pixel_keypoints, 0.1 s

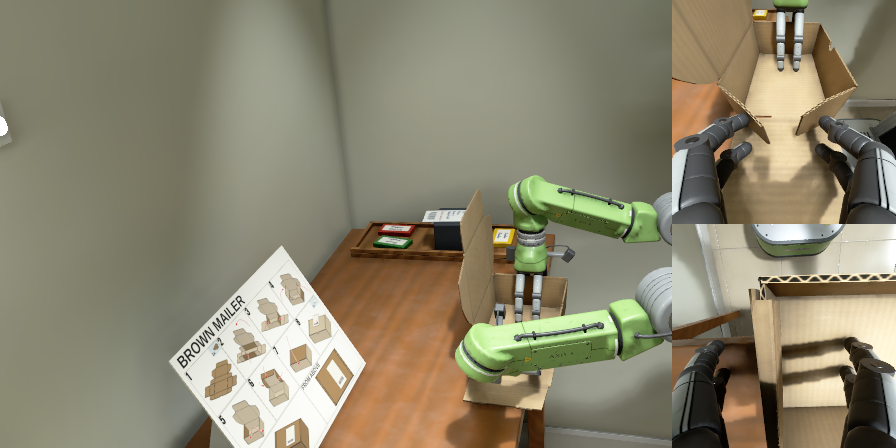R 437 176 1680, 11 92 37, -35 38 -85, 126, tips 19 -74 147, 18 75 146, -18 75 146, -18 -74 146. L 330 256 1444, 36 19 91, 93 5 -37, 77, tips 18 46 147, 18 -47 146, -18 -46 146, -18 46 146. Base. Camera 1638, -12 -92 -38

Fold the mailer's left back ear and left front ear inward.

R693550501698601500690646504t499502501i500498501m500497501r500502501 L663687512696694512650687510t500501500i500500500m500499500r500500500 B500500500
